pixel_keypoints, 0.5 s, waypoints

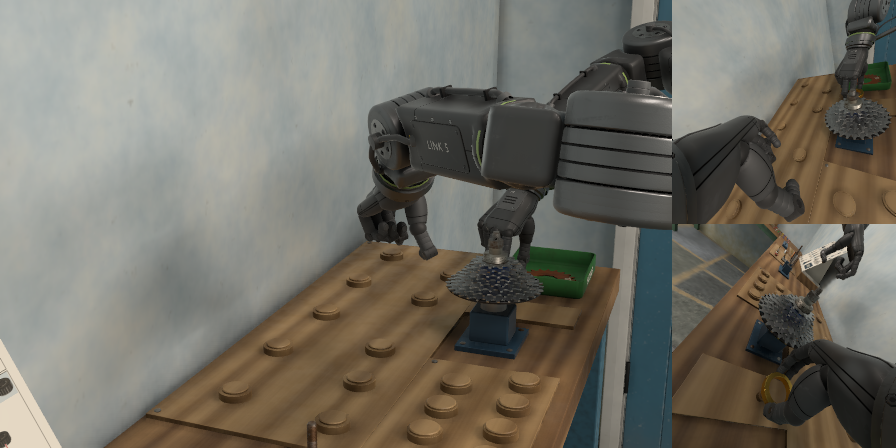R 250 69 1331, 1 96 28, -69 21 -70, 37, tips 13 13 104, 20 62 105, 5 63 105, -9 35 48, -18 34 43. L 89 32 1067, 25 89 39, 43 25 -87, 30, tips 12 -10 91, 13 -69 92, 5 -37 63, -8 -34 55, -18 -33 50. Base. Camera 498, -1 -96 -28

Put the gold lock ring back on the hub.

R676357470680478468666489473t501518496i499491498m500489497r500501499l500501500 L551399500588551498564531502i500500500m499500500r500500501l501501499 B500500500
